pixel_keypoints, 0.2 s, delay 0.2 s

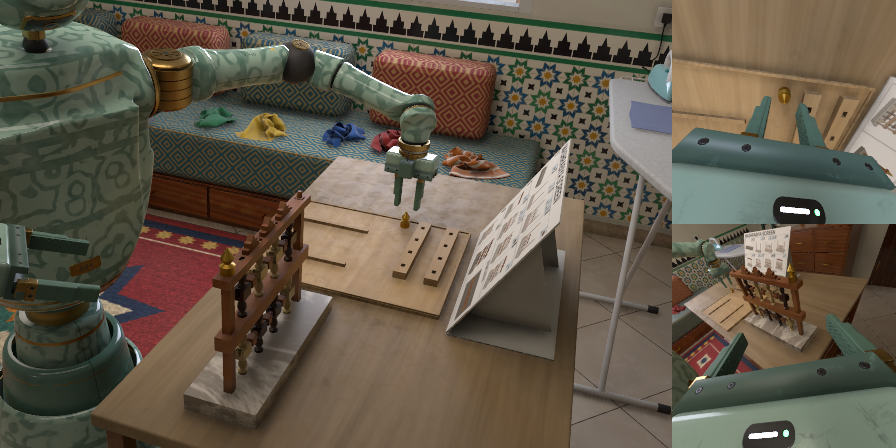R -330 59 906, 84 16 51, 40 45 -80, 110. L 164 -50 1593, -6 88 46, 91 24 -35, 36. Base. Camera 752, 6 -89 -46

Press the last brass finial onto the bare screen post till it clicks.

R150547500243530500254604500 L573414508579489507557481508
